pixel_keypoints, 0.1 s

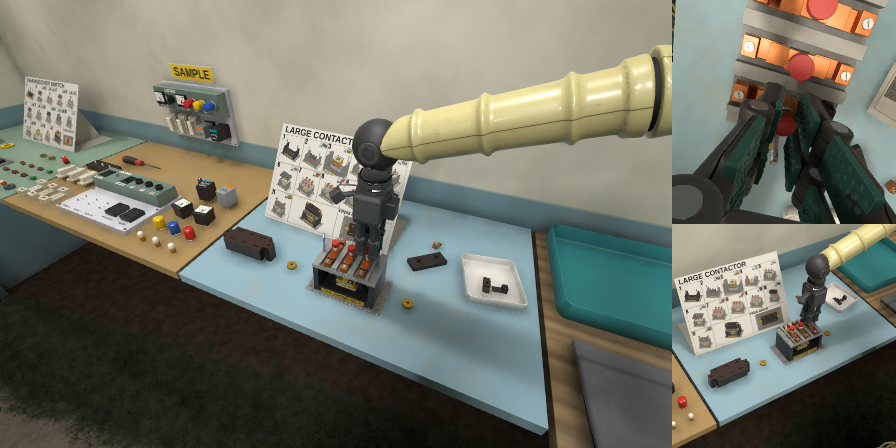R 71 49 652, 0 80 61, 43 -55 72, 13. Base. Camera 579, 0 -80 -60

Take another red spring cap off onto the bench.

R536452482530529488534517481 B500500500
